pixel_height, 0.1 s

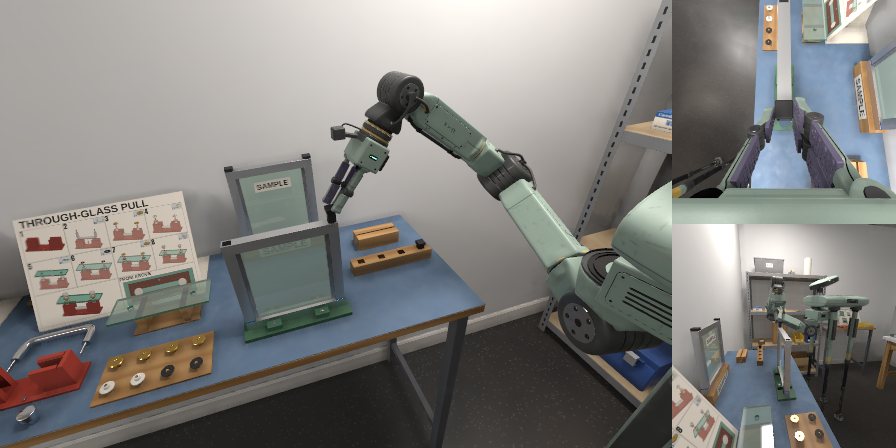R -22 307 595, -55 82 -16, -27 1 96, 23. Base. Camera 616, -4 52 85, 100 8 0

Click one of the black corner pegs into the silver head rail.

R336203304500500500478 B500500500
